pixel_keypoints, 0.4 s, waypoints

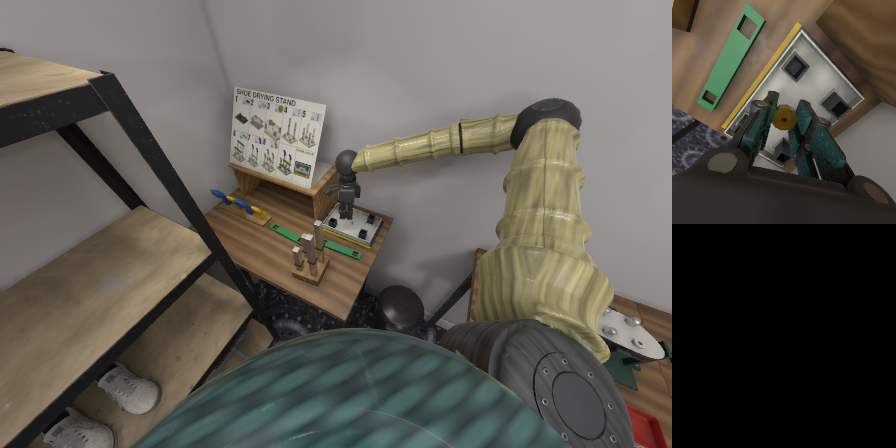R 42 -47 914, 1 67 74, 6 -74 67, 25. Base. Head -25 48. Camera 754, 0 -67 -74

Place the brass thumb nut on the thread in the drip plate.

R517455545516491546514483536 B500500500 E500500
